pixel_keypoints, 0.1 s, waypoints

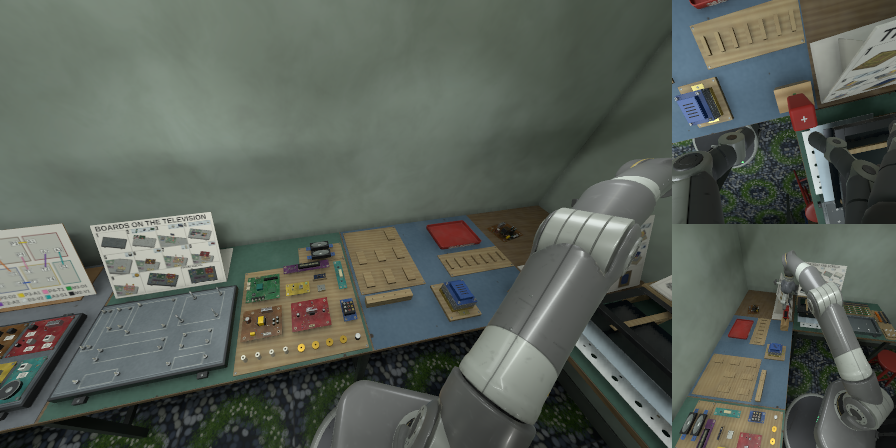R 728 97 707, 1 74 68, 99 7 -9, 69, tips 0 -50 176, 30 124 157, 0 42 178, -30 124 157. Base. Camera 824, 0 -73 -68

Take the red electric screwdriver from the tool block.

R763502503721544497745543510t500498500m500496500r500500501 B500500500
